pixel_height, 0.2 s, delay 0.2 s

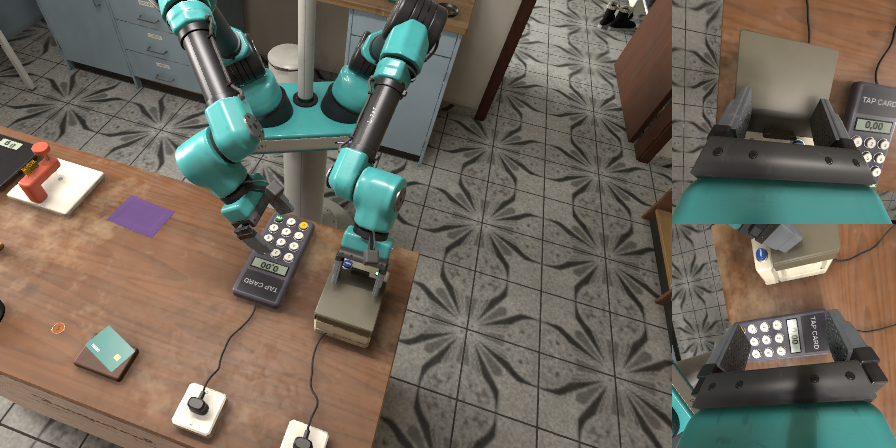R -74 688 507, 61 77 -20, -31 0 -95, 94. L 96 756 431, -18 81 -56, -95 0 31, 73. Camera 867, 6 80 60, 100 -7 0

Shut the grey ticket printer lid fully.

R273226179 L357276121501500500505
